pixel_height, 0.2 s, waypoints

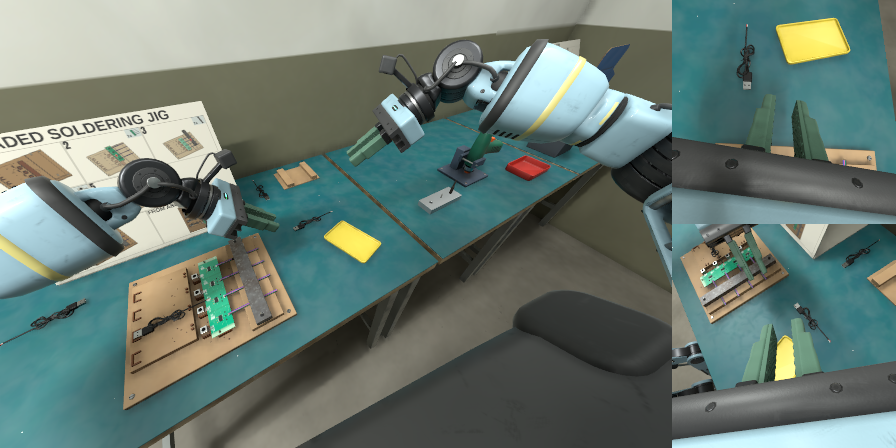R 39 230 412, -76 65 -10, -14 0 99, 17. L -140 343 336, 66 69 30, 41 0 -91, 19. Base. Head -23 46. Camera 448, 0 72 69, 100 0 0

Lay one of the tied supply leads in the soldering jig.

R354155218500500500500 L269221105 B510475491
